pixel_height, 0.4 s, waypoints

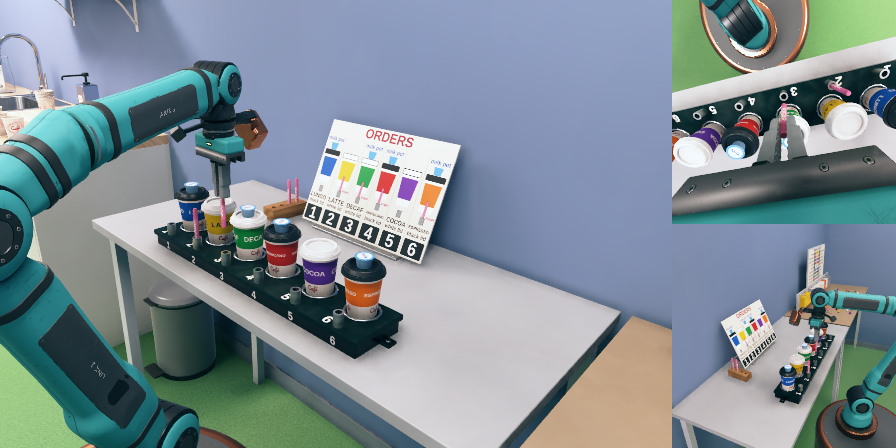R -234 361 1067, 0 100 0, -72 0 69, 9. Base. Camera 572, 1 37 93, 100 -2 0

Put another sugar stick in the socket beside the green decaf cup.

R222212163500500500497 B500500500
